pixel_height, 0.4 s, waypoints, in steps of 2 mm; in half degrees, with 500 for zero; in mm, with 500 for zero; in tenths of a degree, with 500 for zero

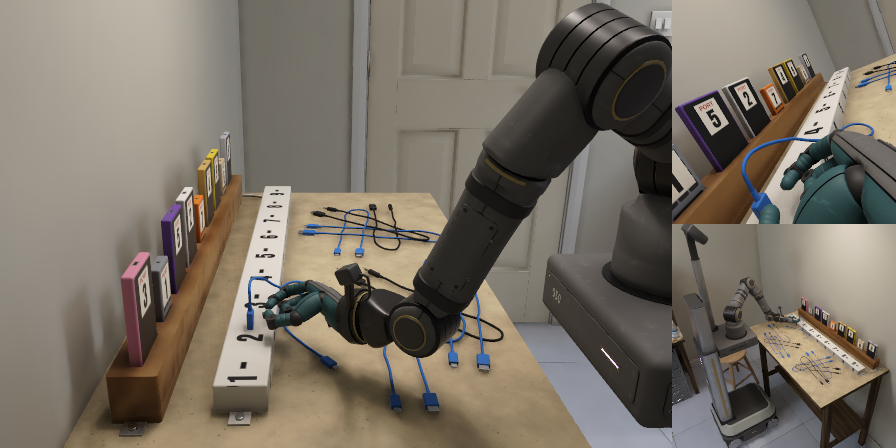R -88 367 713, -95 29 -4, -5 -1 100, 11, tips 17 22 91, 15 54 92, 5 37 54. Base. Camera 1243, 0 33 95, 100 -1 0

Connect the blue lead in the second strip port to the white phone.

R282309441465486471503t497498500i499503500m500499509 B500500500
